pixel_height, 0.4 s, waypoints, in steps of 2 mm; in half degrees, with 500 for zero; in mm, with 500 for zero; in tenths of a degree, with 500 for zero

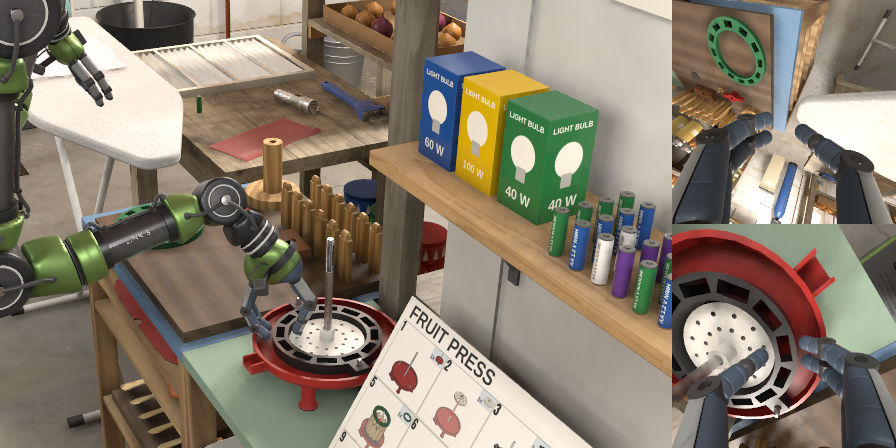R -60 899 1385, 12 99 -2, -99 13 9, 34, tips 0 -26 145, 12 24 146, -12 26 146. L -459 739 1978, 52 85 -3, -46 31 83, 24, tips 0 21 146, 12 -20 147, -12 -20 147. Base. Camera 1773, 1 46 89, 100 -3 0

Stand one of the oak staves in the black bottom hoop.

R276281464502493503501t500499500i500501500m500498500 L098095517500500500501t500500500i500500500m500500500 B500500500
